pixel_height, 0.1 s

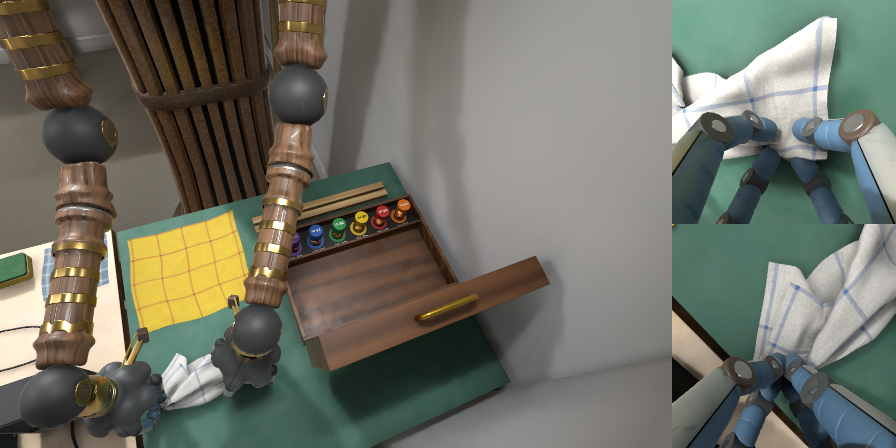R -300 882 56, 13 99 5, 51 -3 -86, 0, tips 0 -7 180, 8 3 183, -6 12 179, -13 1 179. L -130 897 117, -20 97 -10, 37 17 91, 25, tips 0 25 179, 23 0 179, 0 -20 179, -24 0 179. Camera 922, 8 87 49, 100 -9 0

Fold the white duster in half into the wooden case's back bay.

R153398039500500500500t500538469i440497446m506452456r549499456 L242370024500500500491t500496500i495500500m500506500r505500500
